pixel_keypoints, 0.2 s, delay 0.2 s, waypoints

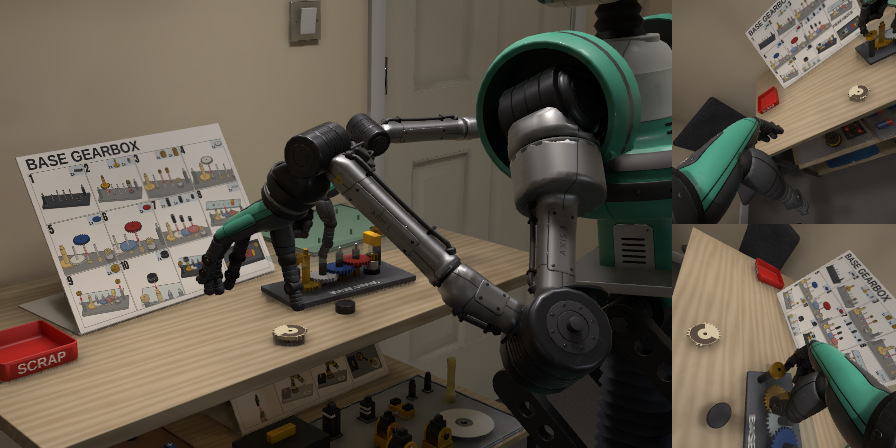R -49 46 1590, 0 96 28, -99 3 -10, 27, tips 15 20 124, 14 80 126, 6 44 74, -10 41 65, -22 39 59. L -94 84 1168, 0 96 28, 80 16 -57, 96, tips 15 12 123, 21 -106 124, 4 -106 125, -13 -107 122, -28 -104 102. Base. Camera 580, 0 -96 -28

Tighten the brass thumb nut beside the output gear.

R484438495497542495473543495t500500500i501488499m500500500r500499501l500500500 L422459500461613500390585500 B500500500
